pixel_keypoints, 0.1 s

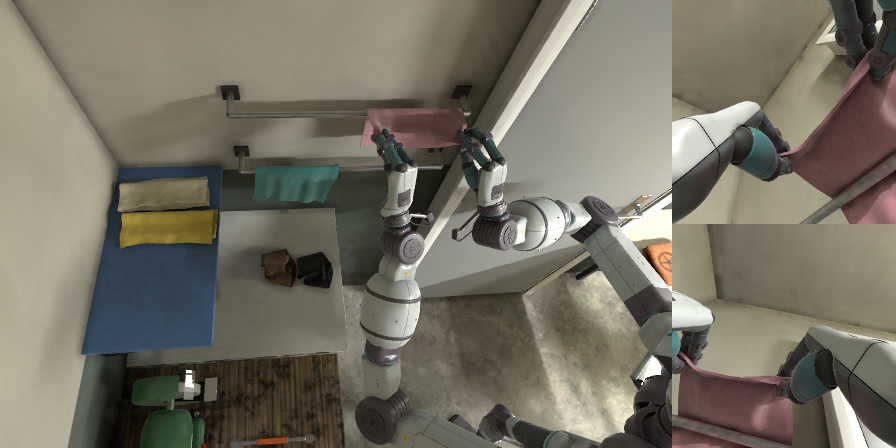R 298 -200 939, -46 -86 22, 18 -33 -93, 0, tips 21 48 154, 30 65 155, 5 61 154. L 106 -193 919, -40 -88 24, -16 33 93, 0, tips 21 -46 154, 31 -64 155, 6 -59 154. Base. Camera 2227, 8 -48 -87

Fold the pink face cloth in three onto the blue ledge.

R663427453629369464634361464t503530488i498479491m502491496 L573432453546372469549361462t503468487i498522490m500508495 B500500500
